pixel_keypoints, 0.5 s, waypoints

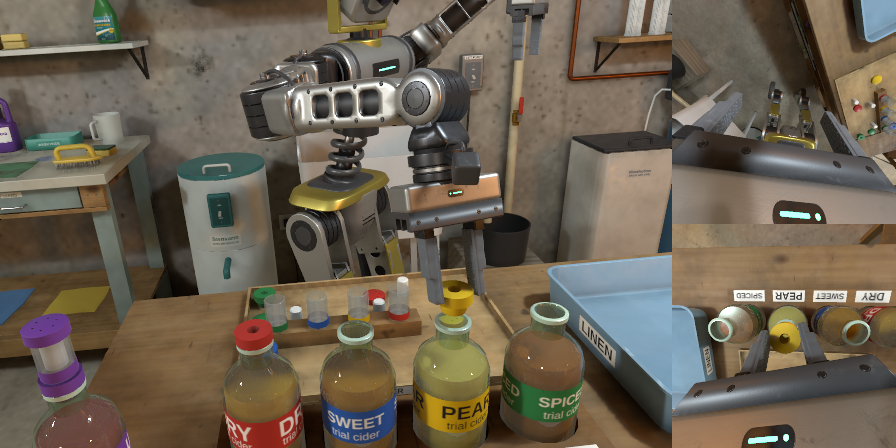R 133 71 569, 14 98 10, -95 16 -27, 40. L 408 -370 1099, 5 92 38, -57 34 -74, 110. Base. Camera 529, -5 -92 -38

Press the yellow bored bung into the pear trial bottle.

R604449508634602504600614511 B500500500
